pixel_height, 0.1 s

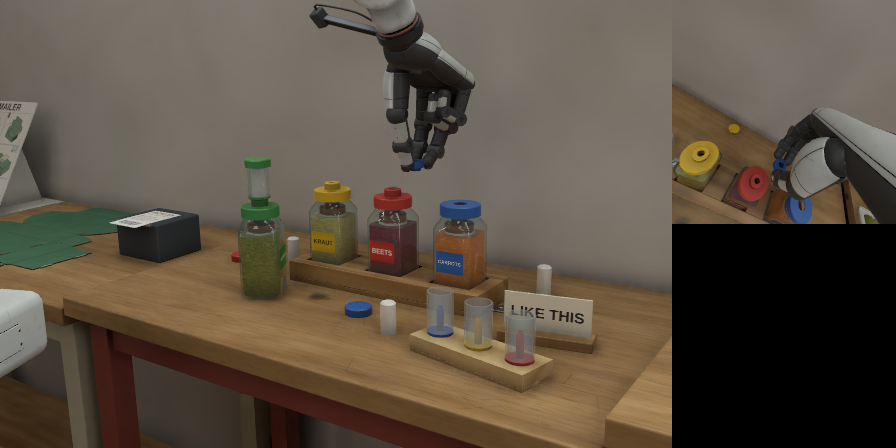R 115 186 1170, -4 100 2, 64 1 77, 17, tips 22 48 176, 33 86 178, 9 86 177, -14 61 80, -31 59 73. Base. Camera 393, -1 24 97, 100 3 0

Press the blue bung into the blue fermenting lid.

R437159208502484494485t500505499i499497499m500498499r500500500l501499501 B500500500
